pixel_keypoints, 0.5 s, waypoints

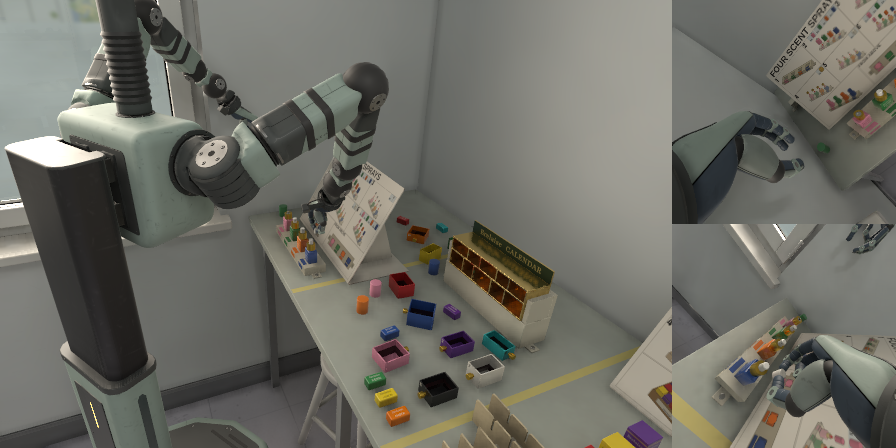R -52 21 1227, -2 90 44, -43 -41 81, 2, tips 15 27 90, 16 48 92, 5 37 54, -8 35 49. L -265 -257 1406, -2 89 45, -91 17 -39, 22, tips 12 -22 105, 20 -57 106, 5 -57 105, -8 -33 56. Base. Camera 708, 2 -89 -46

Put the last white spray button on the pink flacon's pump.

R462426583464484583463482577t501504499i500496498m500499501r500500501 L413320500410378501420376499t500500500i500500500m500500500r500500500 B500500500
